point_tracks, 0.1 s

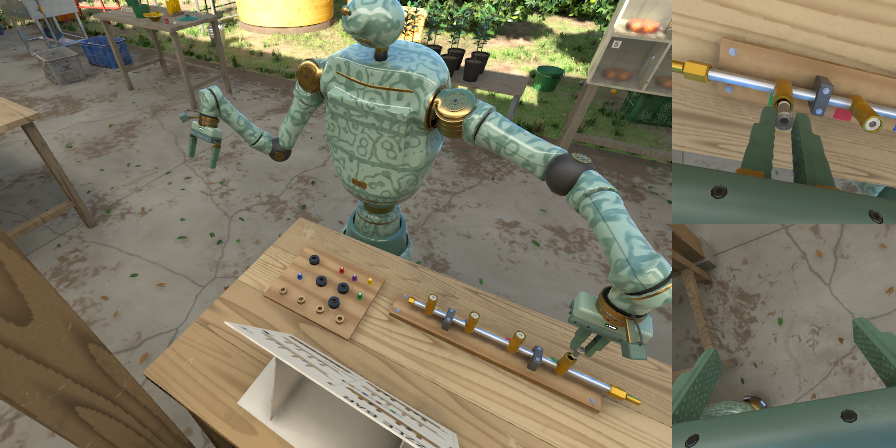R -475 -228 1224, -29 91 30, -80 -40 45, 110. L 493 244 690, 0 74 67, -86 -34 38, 15. Base. Camera 791, 0 -74 -67
0: (206.8, 124.7, 1.188)
1: (212.6, 164.4, 1.195)
2: (189.8, 152.8, 1.254)
10: (614.3, 311.0, 0.610)
11: (572.0, 341.3, 0.697)
12: (591.9, 349.6, 0.683)
base: (0.000, 0.000, 0.000)

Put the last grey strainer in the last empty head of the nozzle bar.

10: (611.7, 311.8, 0.619)
11: (571.0, 341.9, 0.705)
12: (588.9, 349.4, 0.693)
